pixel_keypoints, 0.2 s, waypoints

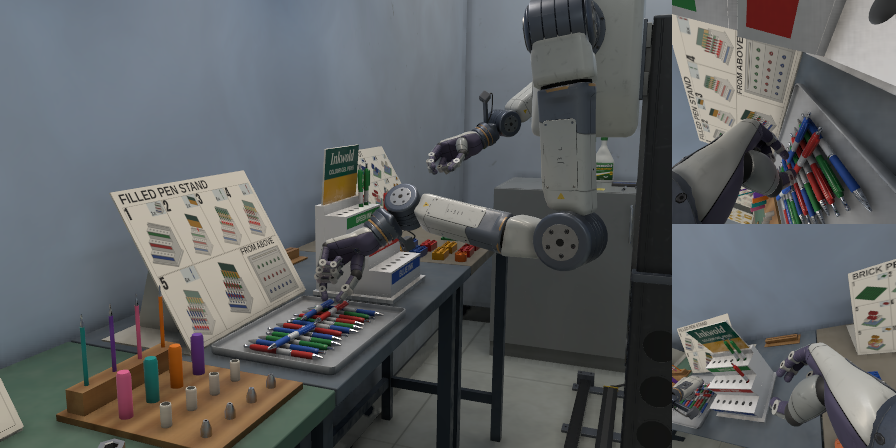R 267 -142 1665, -38 69 -62, -85 0 52, 30, tips 15 24 124, 24 69 126, 7 69 125, -10 40 66, -22 39 60. L -7 135 1258, -28 85 -44, 90 7 -44, 7, tips 15 -31 124, 15 -62 125, 7 -44 74, -10 -40 66, -22 -39 60. Base. Camera 1221, -1 -99 -17

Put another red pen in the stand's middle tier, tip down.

R618371500616413499595415501t500499501m500500500r500500500l500500500 L512529502503613501488610503t500501500i500500500m500500499r500500500l500500500
